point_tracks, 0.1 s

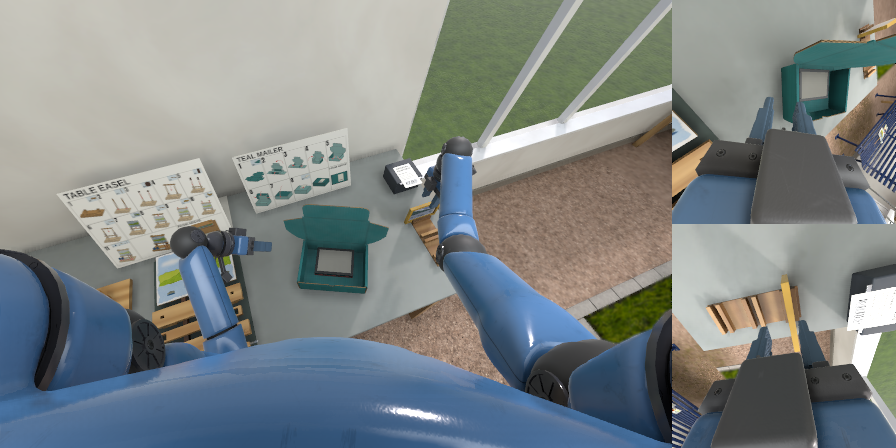R 330 -87 894, -1 51 86, -33 -81 48, 40. L -222 68 780, 53 11 84, 85 1 -53, 30. Base. Camera 887, 0 -50 -86
0: (442.0, 175.1, 0.791)
1: (433.7, 204.8, 0.880)
2: (424.9, 191.7, 0.909)
10: (227.5, 243.5, 0.679)
11: (267.9, 245.9, 0.766)
12: (256.5, 244.9, 0.793)
base: (0.000, 0.000, 0.000)

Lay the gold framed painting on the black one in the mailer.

0: (441.7, 174.8, 0.809)
1: (433.9, 203.8, 0.899)
2: (424.9, 190.9, 0.927)
10: (227.3, 243.6, 0.678)
11: (267.8, 245.9, 0.766)
12: (256.4, 245.0, 0.793)
